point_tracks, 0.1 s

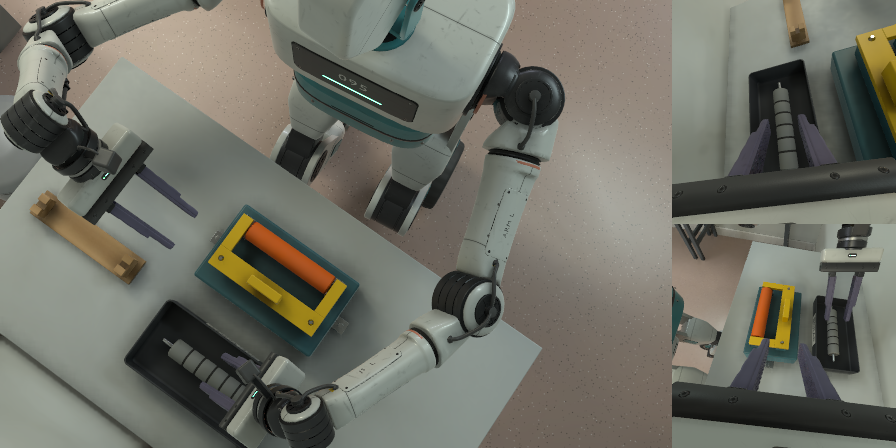R -236 1 1091, 52 49 70, -58 80 -14, 46. L -186 241 1182, -57 -9 82, 56 -77 31, 45. Base. Camera 1295, 1 -16 -99
0: (115.8, 180.5, 1.008)
1: (188.6, 205.9, 1.096)
2: (161.4, 241.9, 1.087)
10: (255.1, 395.1, 1.084)
11: (231.0, 357.4, 1.192)
12: (206.3, 391.1, 1.172)
base: (0.000, 0.000, 0.000)

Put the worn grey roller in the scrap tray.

0: (116.0, 180.5, 1.007)
1: (188.8, 205.9, 1.095)
2: (161.5, 242.0, 1.087)
10: (273.9, 391.1, 1.053)
11: (249.0, 350.7, 1.162)
12: (220.7, 389.5, 1.140)
